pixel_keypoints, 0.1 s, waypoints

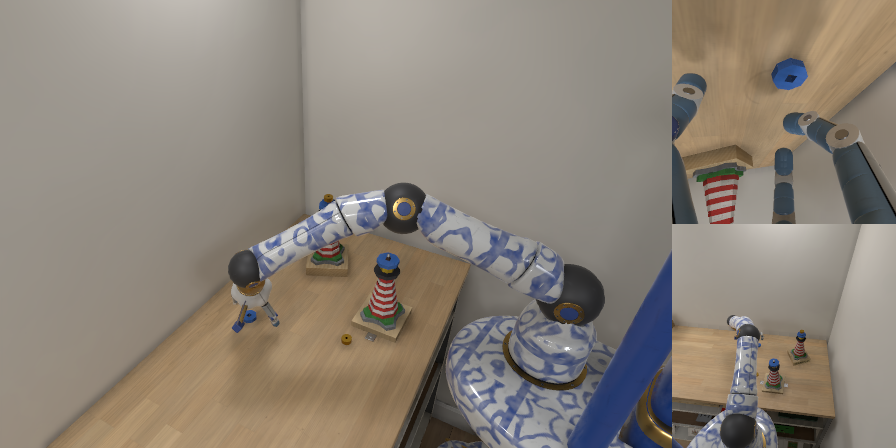R -203 189 1103, -11 40 91, -71 -67 21, 63, tips 0 -77 147, 7 4 147, -29 17 147. Base. Camera 843, 2 -83 -56

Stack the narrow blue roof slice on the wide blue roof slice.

R416591500428627501408595499t500506501i502502500m500500500 B500499500
